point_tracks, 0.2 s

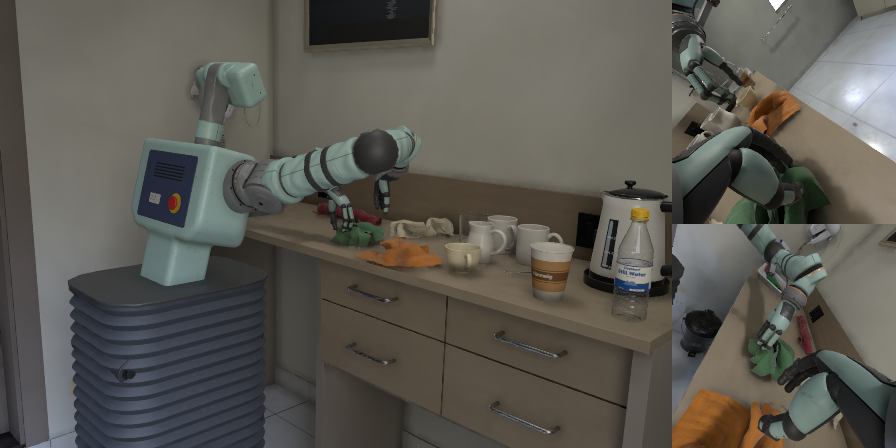R 122 -43 1678, -3 97 23, -24 -23 94, 40, tips 13 13 104, 18 65 105, 3 66 105. L 10 9 1822, -2 98 20, -69 -16 71, 22, tips 13 -23 104, 17 -58 105, 4 -58 105. Base. Camera 1259, 2 -98 -20
0: (383.3, 161.0, 1.650)
1: (384.8, 208.9, 1.649)
2: (377.9, 204.1, 1.706)
3: (0.013, 0.013, 0.104)
4: (0.018, 0.065, 0.105)
5: (0.003, 0.066, 0.105)
10: (339.4, 184.6, 1.798)
11: (333.4, 225.1, 1.838)
12: (343.7, 227.5, 1.807)
13: (0.013, -0.023, 0.104)
14: (0.017, -0.058, 0.105)
15: (0.004, -0.058, 0.105)
base: (0.000, 0.000, 0.000)

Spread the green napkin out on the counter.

0: (383.4, 161.0, 1.650)
1: (384.8, 208.9, 1.649)
2: (377.9, 204.1, 1.706)
10: (339.3, 189.0, 1.800)
11: (333.5, 229.5, 1.839)
12: (343.2, 231.8, 1.811)
13: (0.013, -0.026, 0.103)
14: (0.018, -0.056, 0.105)
